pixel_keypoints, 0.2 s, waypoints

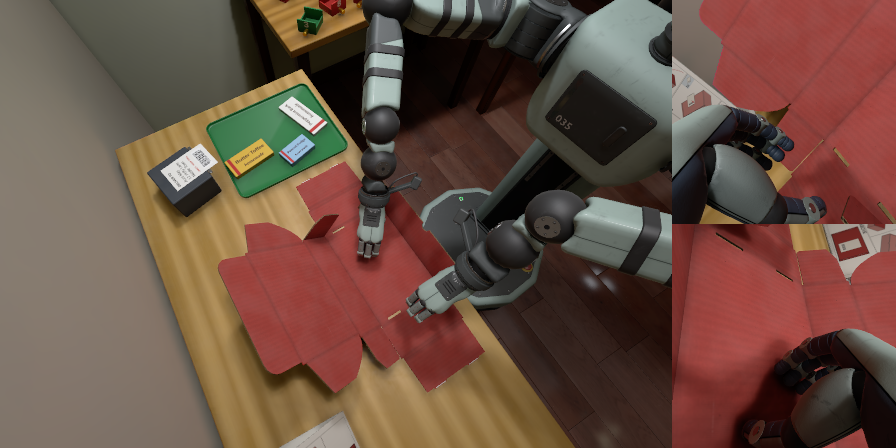R 86 39 790, 3 40 92, -16 91 -39, 45, tips 13 11 104, 18 68 105, 4 68 105, -10 69 102. L 168 136 635, 2 40 92, 85 -49 19, 45, tips 13 -10 104, 17 -68 105, 4 -68 105, -11 -69 102. Base. Camera 759, -3 -39 -92

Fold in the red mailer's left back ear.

R539495518536509514534542518t501504500m500506502r500500500 L598630484595628490564659486t500501501i500500500m500500500r500500500 B500500500
